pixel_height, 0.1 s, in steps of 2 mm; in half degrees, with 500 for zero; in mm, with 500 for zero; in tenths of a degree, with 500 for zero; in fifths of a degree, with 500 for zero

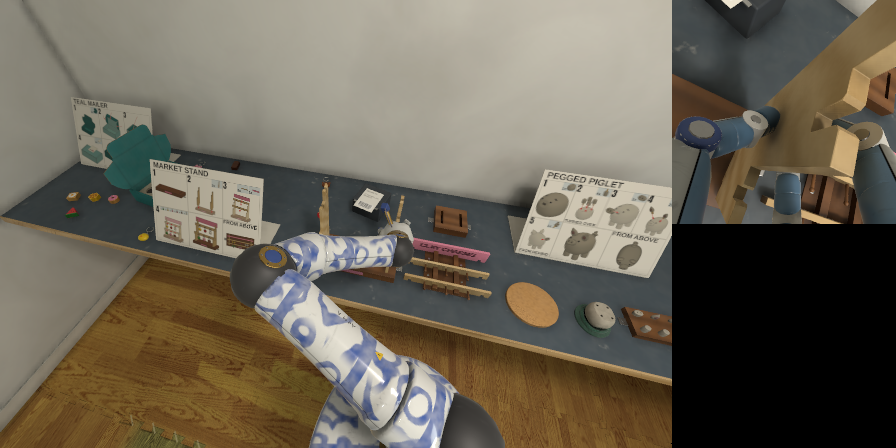R 186 675 576, 20 62 76, 97 0 -25, 3, tips 0 -12 146, 5 7 143, -5 7 143. Base. Head 2 48. Camera 1607, 0 74 67, 100 0 0

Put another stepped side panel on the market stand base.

R395231463500500500529t500531478i471479471m528480472 B500500500
